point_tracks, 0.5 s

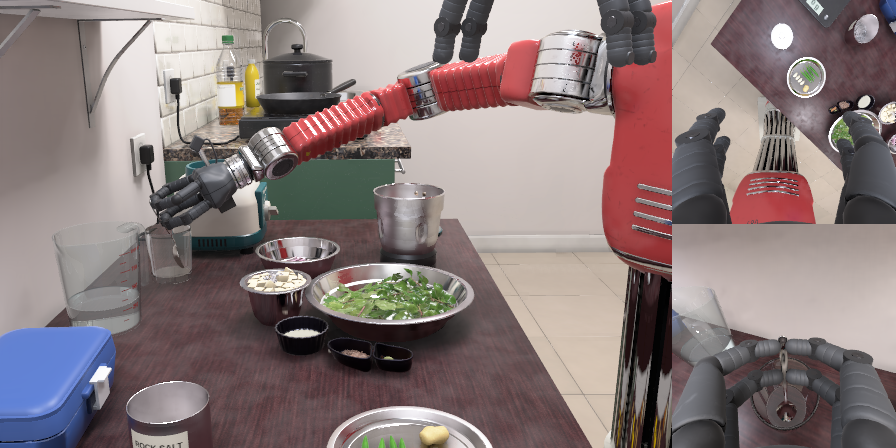R -315 -15 1161, -85 48 -21, -35 -23 91, 4, tips 18 -10 130, 18 10 130, -18 9 130, -18 -9 130. L 154 -136 514, 1 96 27, -69 -18 70, 126, tips 18 74 147, 18 -74 147, -18 -74 147, -18 74 147. Camera 406, -1 -96 -26
0: (215.0, 182.2, 1.186)
1: (154.2, 215.7, 1.150)
2: (152.7, 212.7, 1.172)
3: (0.018, -0.010, 0.130)
4: (0.018, 0.010, 0.130)
5: (-0.018, 0.009, 0.130)
6: (-0.018, -0.009, 0.130)
10: (545.6, -126.2, 0.482)
11: (457.1, 46.1, 0.565)
12: (629.8, 45.5, 0.463)
13: (0.018, 0.074, 0.147)
14: (0.018, -0.074, 0.147)
15: (-0.018, -0.074, 0.147)
16: (-0.018, 0.074, 0.147)

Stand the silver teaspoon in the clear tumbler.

0: (215.4, 182.8, 1.187)
1: (154.7, 216.5, 1.150)
2: (153.1, 213.3, 1.173)
3: (0.018, -0.011, 0.130)
4: (0.018, 0.011, 0.130)
5: (-0.018, 0.010, 0.130)
6: (-0.018, -0.010, 0.130)
